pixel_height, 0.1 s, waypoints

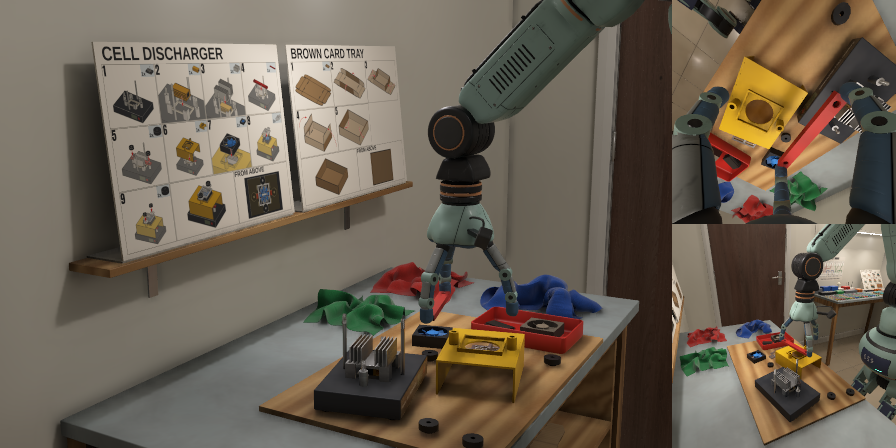R 178 351 1162, 1 100 0, -95 1 31, 136, tips 0 -75 148, 69 34 147, -68 34 147. Base. Camera 495, 0 20 98, 100 1 0

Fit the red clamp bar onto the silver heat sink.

R426297155500499500486t500499500i486497503m515497503 B500500500
